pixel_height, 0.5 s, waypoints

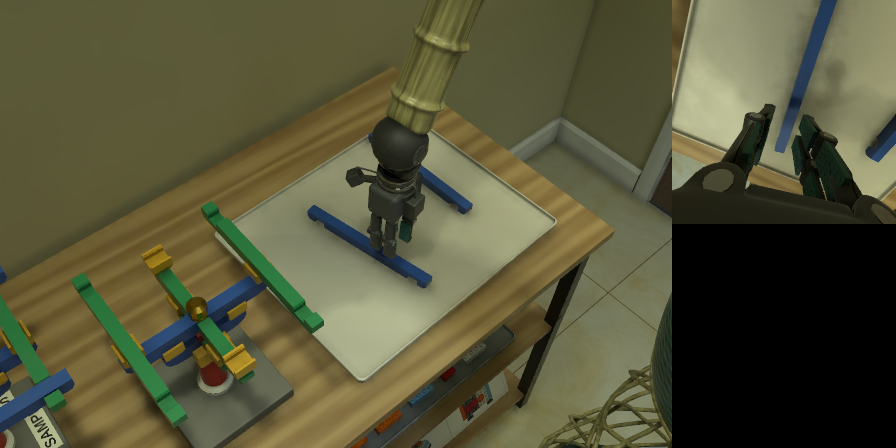R 92 1044 821, -1 100 0, 63 1 78, 34. Base. Camera 1147, 0 78 63, 100 0 0

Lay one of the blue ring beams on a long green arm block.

R394245064500498500500 B500500500
